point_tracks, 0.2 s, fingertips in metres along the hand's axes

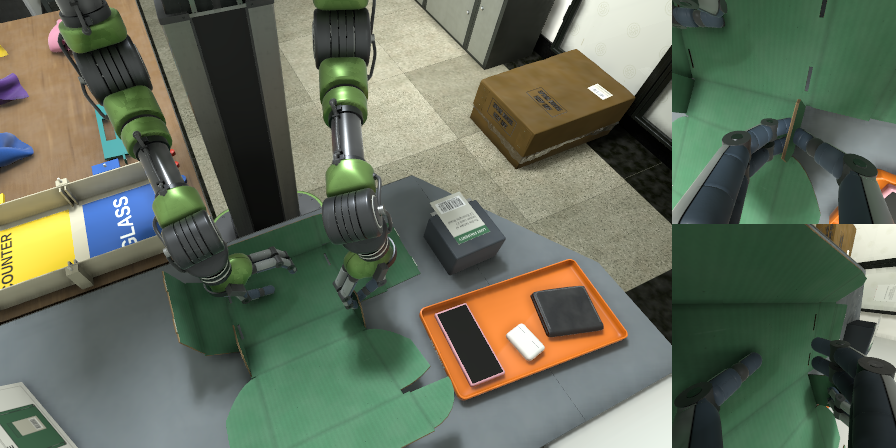R -118 110 864, 65 15 74, 58 -73 -36, 53, tips 0 -33 144, 12 38 146, -12 38 146. L 29 141 807, -25 72 64, 86 -14 50, 0, tips 0 17 142, 12 3 143, -12 2 143. Base. Camera 821, 0 -55 -84
0: (226.2, 273.8, 0.775)
1: (266.7, 290.0, 0.877)
2: (286.0, 264.9, 0.851)
3 thumb: (0.000, -0.033, 0.144)
4 index: (0.012, 0.038, 0.146)
5 middle: (-0.012, 0.038, 0.146)
10: (369.8, 254.9, 0.729)
11: (354.8, 296.7, 0.812)
12: (345.9, 299.2, 0.802)
13 thumb: (0.000, 0.017, 0.142)
14 index: (0.012, 0.003, 0.143)
15 middle: (-0.012, 0.002, 0.143)
base: (0.000, 0.000, 0.000)

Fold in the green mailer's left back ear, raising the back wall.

0: (227.2, 276.2, 0.786)
1: (262.8, 297.8, 0.895)
2: (291.6, 259.9, 0.854)
3 thumb: (0.000, -0.071, 0.141)
10: (356.5, 240.6, 0.751)
11: (346.4, 286.3, 0.828)
12: (338.0, 289.3, 0.818)
13 thumb: (0.000, -0.007, 0.130)
14 index: (0.012, 0.021, 0.131)
15 middle: (-0.012, 0.021, 0.131)
